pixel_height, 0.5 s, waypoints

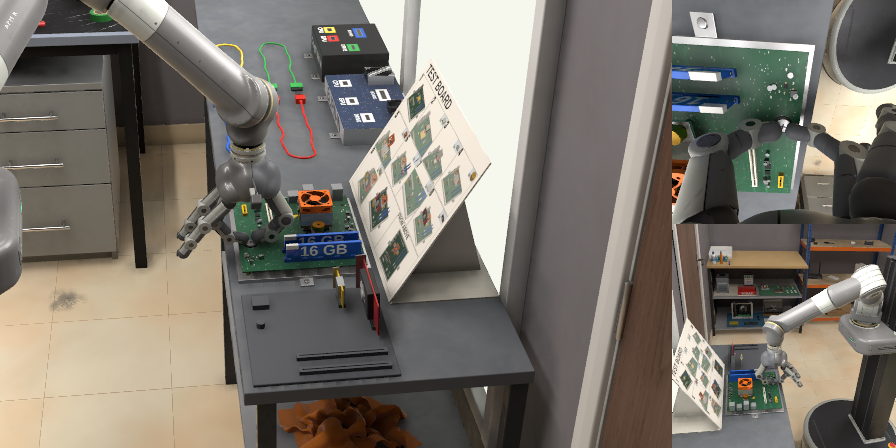R -125 1082 1694, 0 100 1, -99 0 -16, 3, tips 0 -15 156, 30 119 161, 0 12 158, -30 117 163. Camera 1106, 1 52 85, 100 -3 0

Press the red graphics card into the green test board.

R249219070500500500509t500496502i500505496m500504502r500507494
